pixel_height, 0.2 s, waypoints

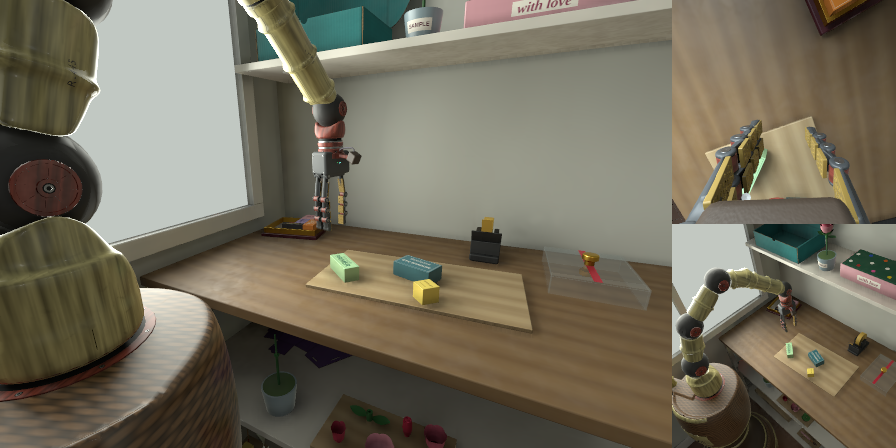R -12 220 829, 1 100 0, 68 -1 74, 58. Base. Camera 330, -1 27 96, 100 2 0

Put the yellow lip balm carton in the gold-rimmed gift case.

R346224108500512500500 B500500500
